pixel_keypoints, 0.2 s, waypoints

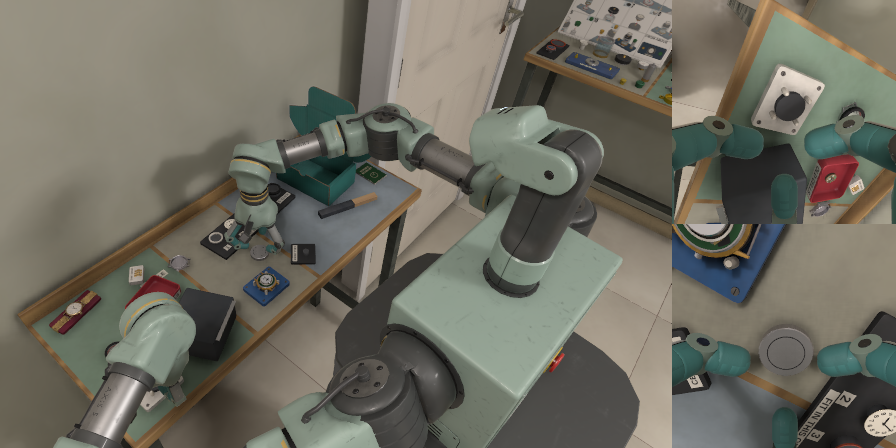R -178 46 1162, -4 69 72, -79 -47 40, 48, tips 0 -32 133, 28 16 133, -28 17 133. L -305 256 839, -31 51 80, -92 6 -39, 31, tips 0 23 133, 20 -12 132, -20 -11 132. Base. Camera 918, 5 -69 -72

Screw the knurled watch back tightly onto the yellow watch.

R419476503434540503413519503i500500500m500500500 L321694500301730499337721501t500501499i500500500m500500500
